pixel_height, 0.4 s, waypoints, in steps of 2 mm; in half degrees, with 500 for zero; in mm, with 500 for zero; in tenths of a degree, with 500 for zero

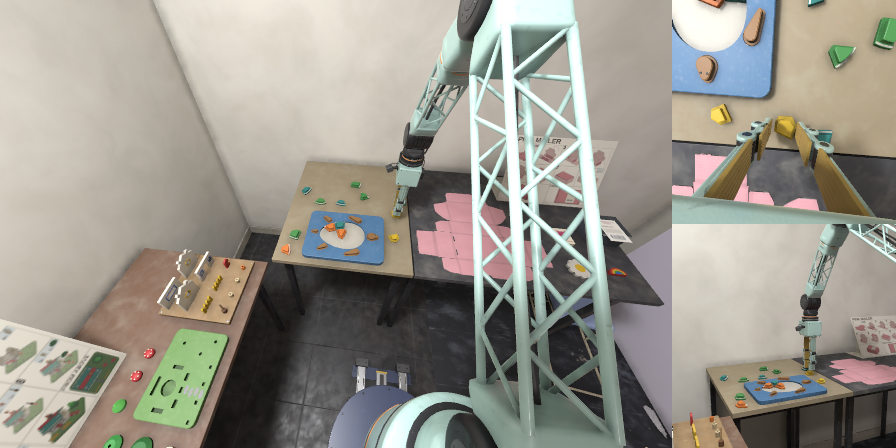R 275 765 762, -2 100 -1, 19 1 98, 48. Base. Camera 1583, 0 76 65, 100 0 0

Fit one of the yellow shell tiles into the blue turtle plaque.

R397205408501500498500 B500500500
